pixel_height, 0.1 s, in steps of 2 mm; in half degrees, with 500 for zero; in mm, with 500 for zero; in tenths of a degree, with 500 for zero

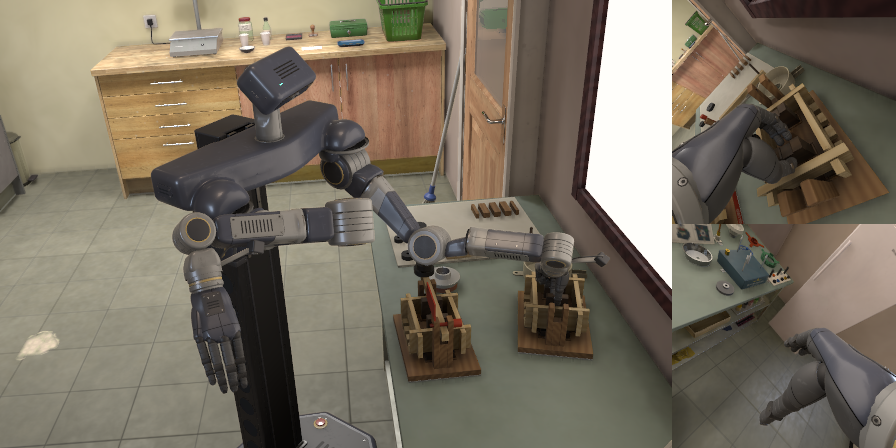R -235 757 911, 0 100 0, 34 0 -94, 96, tips 15 -12 123, 21 106 124, 4 106 125, -13 107 122, -28 104 102. L 501 1005 1398, 4 100 0, -22 1 -97, 25, tips 15 -27 124, 23 -67 125, 6 -67 125, -10 -39 65, -21 -40 58. Base. Camera 1908, -3 48 88, 100 7 0

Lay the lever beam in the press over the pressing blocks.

R232361575 L556295451500500500501i500499500m500500500r500500500l500500501 B500500500
